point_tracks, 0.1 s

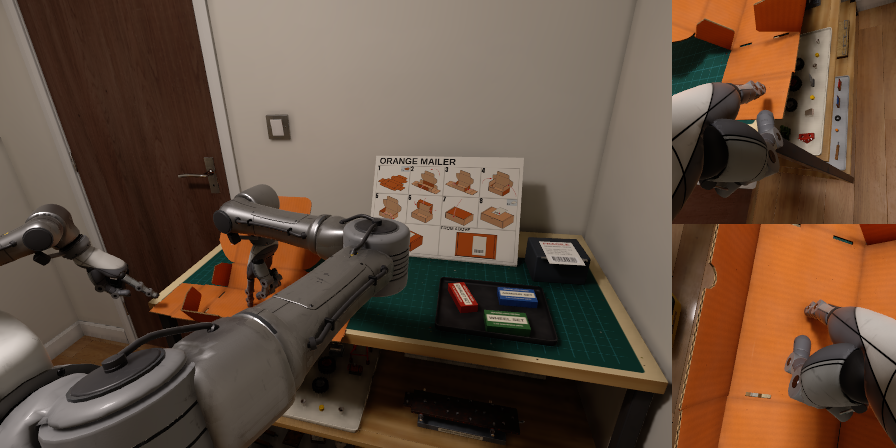R -135 180 884, 51 86 -7, -54 38 75, 0, tips 29 90 94, 29 157 103, 6 44 69, -10 41 63. L -557 196 942, -14 93 35, -94 -1 -35, 0, tips 29 -91 94, 29 -154 106, 5 -43 69, -11 -41 64. Base. Camera 1419, -7 -91 -41
0: (250.9, 256.0, 0.892)
1: (278.5, 299.7, 0.876)
2: (274.7, 301.7, 0.891)
3: (0.029, 0.090, 0.094)
4: (0.029, 0.157, 0.103)
5: (0.006, 0.044, 0.069)
6: (-0.010, 0.041, 0.063)
10: (105.9, 258.8, 0.900)
11: (104.6, 302.5, 0.938)
12: (113.9, 302.0, 0.945)
13: (0.029, -0.091, 0.094)
14: (0.029, -0.154, 0.106)
15: (0.005, -0.043, 0.069)
16: (-0.011, -0.041, 0.064)
base: (0.000, 0.000, 0.000)

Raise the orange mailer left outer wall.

0: (250.2, 260.5, 0.899)
1: (278.9, 302.7, 0.877)
2: (275.6, 305.2, 0.892)
3: (0.029, 0.091, 0.095)
4: (0.028, 0.145, 0.115)
5: (0.006, 0.043, 0.069)
10: (89.5, 274.6, 0.889)
11: (97.9, 317.8, 0.933)
12: (107.1, 315.9, 0.940)
14: (0.029, -0.158, 0.102)
